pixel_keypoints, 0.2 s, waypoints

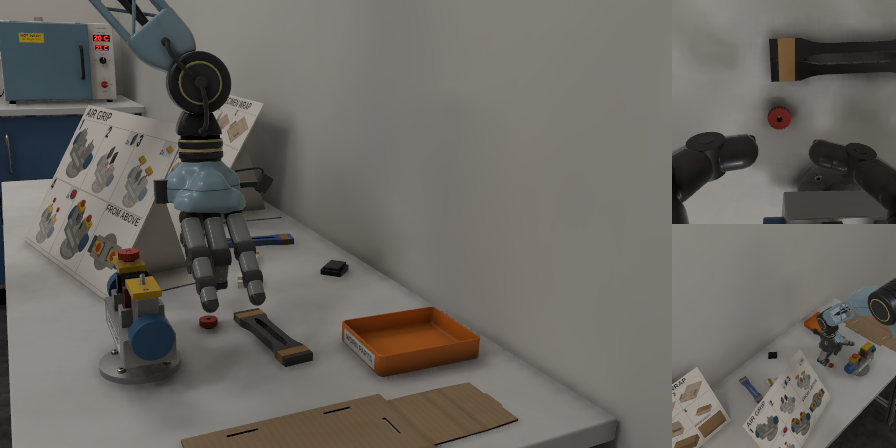R -181 85 949, 1 98 19, 44 17 -88, 38, tips 0 -32 158, 30 124 157, 0 30 160, -30 124 157. Base. Camera 399, 2 -97 -26

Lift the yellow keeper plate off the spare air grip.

R364402478364525477372537479t500500500i500500500m500500500r500500500
